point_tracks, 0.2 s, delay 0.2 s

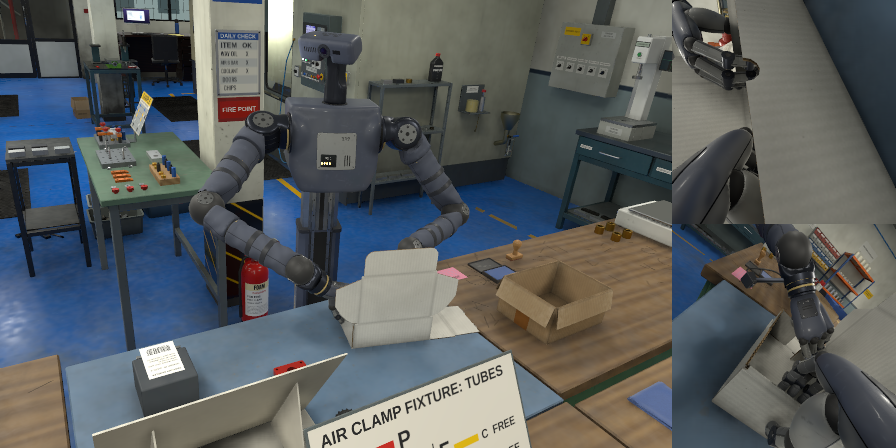R 37 255 1397, 18 89 43, 94 -27 18, 37, tips 16 24 124, 21 75 125, 4 77 125, -12 73 122, -28 75 109. L 223 272 1412, 46 86 -24, 75 -22 63, 0, tips 15 -38 103, 19 -53 108, 7 -45 62, -10 -43 56, -22 -41 51. Base. Camera 851, 6 -91 -41
0: (341.0, 279.2, 1.345)
1: (338.6, 319.1, 1.391)
2: (358.2, 312.7, 1.402)
3: (0.016, 0.024, 0.124)
4: (0.021, 0.075, 0.125)
5: (0.004, 0.077, 0.125)
6: (-0.012, 0.073, 0.122)
7: (-0.028, 0.075, 0.109)
10: (394.4, 282.8, 1.441)
11: (417.6, 319.9, 1.418)
12: (413.0, 322.3, 1.406)
13: (0.015, -0.038, 0.103)
14: (0.019, -0.053, 0.108)
15: (0.007, -0.045, 0.062)
16: (-0.010, -0.043, 0.056)
17: (-0.022, -0.041, 0.051)
base: (0.000, 0.000, 0.000)

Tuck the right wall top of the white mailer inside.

0: (340.7, 282.2, 1.354)
1: (339.5, 325.7, 1.377)
2: (356.1, 320.9, 1.388)
3: (0.016, 0.028, 0.123)
4: (0.021, 0.070, 0.124)
5: (0.004, 0.074, 0.124)
6: (-0.012, 0.069, 0.122)
7: (-0.028, 0.072, 0.109)
10: (396.6, 286.0, 1.443)
11: (419.2, 323.3, 1.423)
12: (414.6, 325.9, 1.411)
13: (0.020, -0.055, 0.094)
14: (0.023, -0.035, 0.095)
15: (0.007, -0.045, 0.063)
17: (-0.021, -0.041, 0.051)
